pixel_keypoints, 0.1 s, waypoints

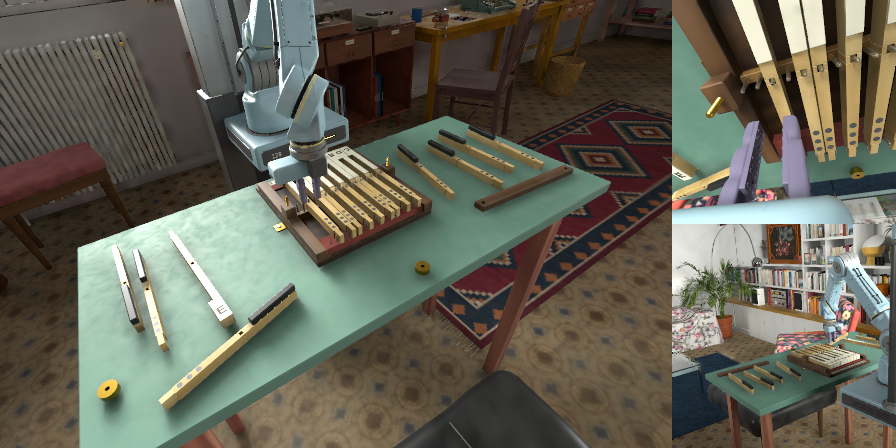R -44 -63 705, 7 77 63, 89 -34 32, 19. Base. Camera 479, -8 -77 -63

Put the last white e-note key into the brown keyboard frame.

R458354470457443478476437469 B500500500
